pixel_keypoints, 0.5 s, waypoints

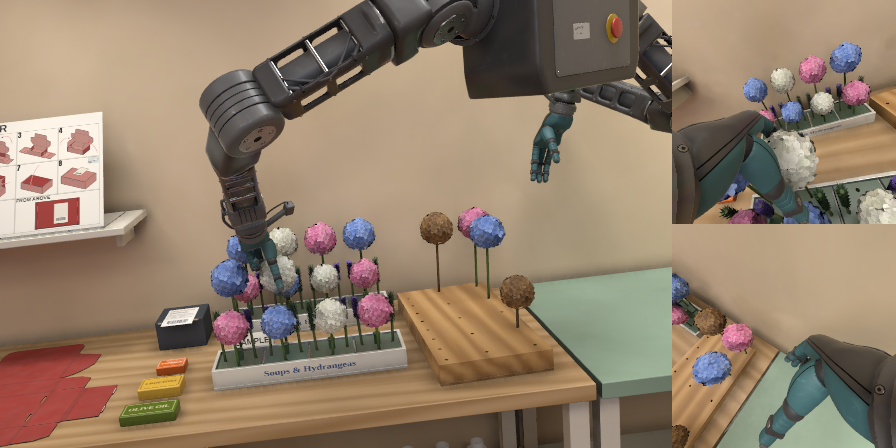R 515 -137 1647, -10 94 -32, -15 31 94, 96, tips 15 -12 123, 21 106 124, 4 106 125, -13 107 122. L -135 118 1463, 31 91 28, 29 19 -94, 96, tips 15 12 123, 24 -106 124, 6 -106 125, -10 -41 66. Base. Camera 617, -11 -97 -21

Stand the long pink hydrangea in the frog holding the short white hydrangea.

R707350500 L411473490t500500500i500500500m500500500r500500500 B500500500
